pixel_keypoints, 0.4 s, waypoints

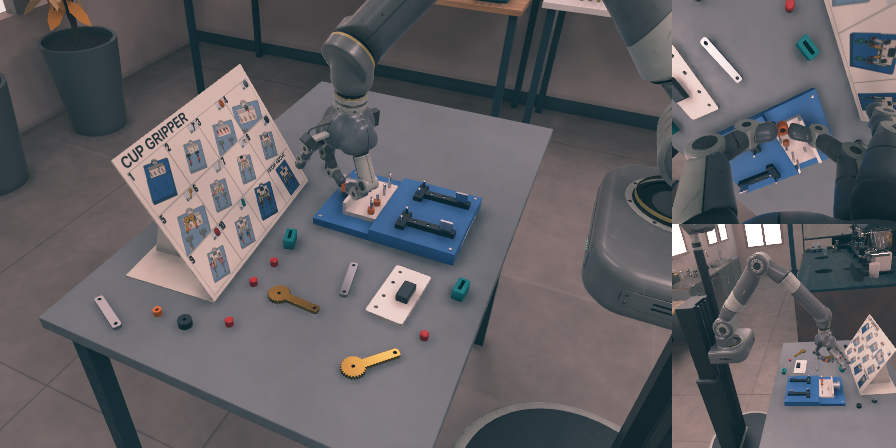R 17 -71 1115, -4 76 65, -58 -55 60, 11, tips 0 -20 157, 30 111 167, 0 15 160, -30 111 168. Base. Camera 750, 0 -79 -61

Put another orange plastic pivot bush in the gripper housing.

R543353589542432585537423583t500502499i500500500m500498499r500500500
